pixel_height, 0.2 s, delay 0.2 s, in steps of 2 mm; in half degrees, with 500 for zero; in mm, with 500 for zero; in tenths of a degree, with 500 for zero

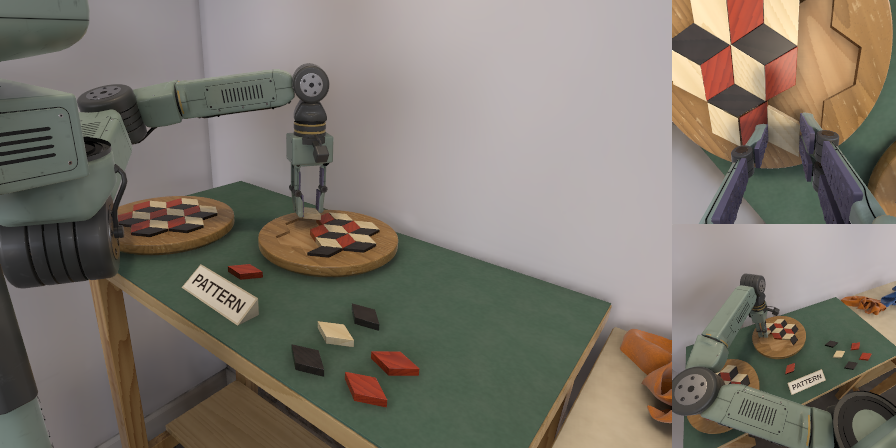R -47 343 928, -1 100 0, -94 0 -34, 33. Base. Camera 1270, 1 38 92, 100 -3 0

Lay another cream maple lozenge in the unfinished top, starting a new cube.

R308208458500500500492 B500500500
